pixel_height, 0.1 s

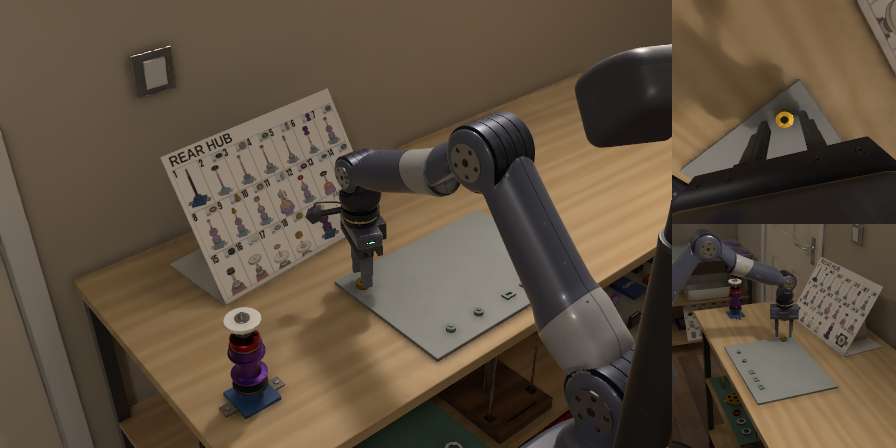R 15 898 1218, 0 100 0, -29 0 96, 42. Base. Camera 938, -2 54 84, 100 4 0

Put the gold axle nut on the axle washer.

R361277028500500501500 B500500500
